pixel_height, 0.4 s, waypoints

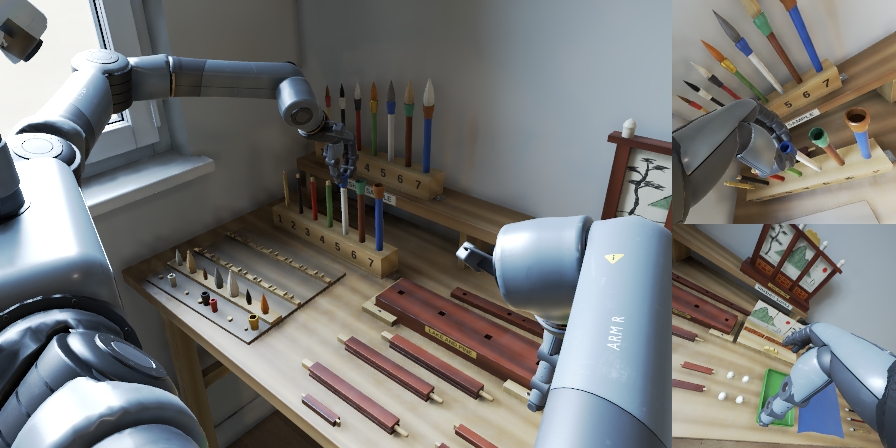R 239 449 438, 0 100 0, 87 0 50, 96, tips 17 -13 122, 29 106 123, 6 107 125, -18 107 121. L -9 506 1114, 4 100 2, -54 4 -84, 17, tips 17 -30 123, 25 -63 125, 6 -63 124, -13 -42 57. Base. Camera 711, -2 49 87, 100 5 0

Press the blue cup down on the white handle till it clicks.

R577376262t500500500 L342174205500500500507t500503500i500497500m500496500r500501505 B500500500
